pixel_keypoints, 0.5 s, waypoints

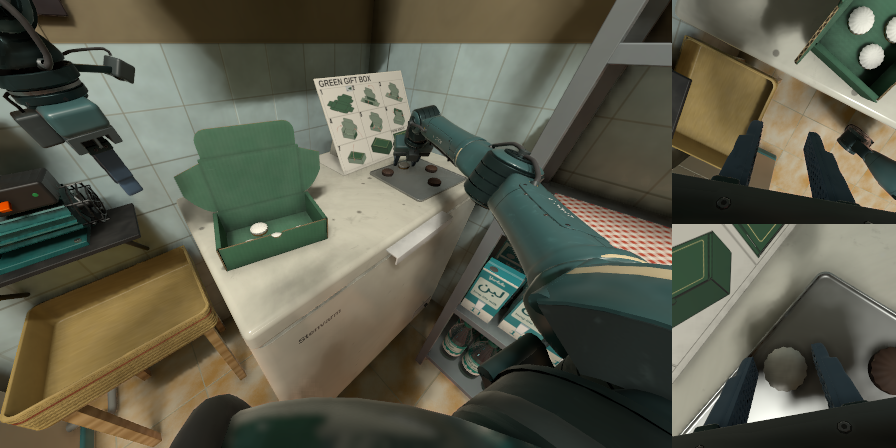R 242 -218 789, 4 26 96, 100 4 -6, 52. L -337 -70 357, -1 68 73, 79 45 -40, 40. Base. Camera 350, 0 -78 -63

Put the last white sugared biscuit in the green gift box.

R577376502558407502575408502 L222311501 B500500500
